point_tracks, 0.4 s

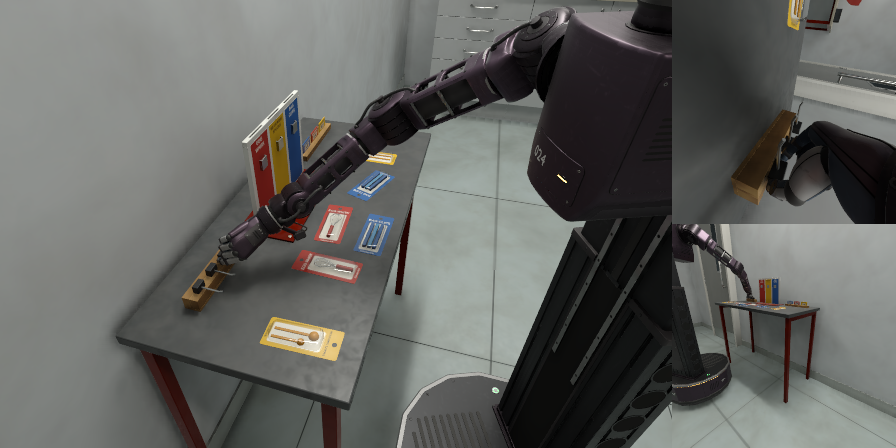R -244 66 939, -79 28 54, -29 60 -74, 12, tips 12 21 104, 14 54 105, 5 37 55, -8 34 49, -18 34 45. Base. Camera 1459, -1 -78 -62
0: (261.9, 239.3, 0.874)
1: (226.8, 248.7, 0.951)
2: (219.7, 258.2, 0.927)
3: (0.012, 0.021, 0.104)
4: (0.014, 0.054, 0.105)
5: (0.005, 0.037, 0.055)
6: (-0.008, 0.034, 0.049)
7: (-0.018, 0.034, 0.045)
base: (0.000, 0.000, 0.000)

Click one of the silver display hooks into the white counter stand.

0: (265.5, 221.9, 0.855)
1: (227.8, 234.7, 0.927)
2: (223.4, 240.6, 0.912)
3: (0.015, 0.039, 0.099)
4: (0.016, 0.037, 0.099)
5: (0.005, 0.038, 0.053)
6: (-0.008, 0.035, 0.048)
7: (-0.018, 0.035, 0.043)
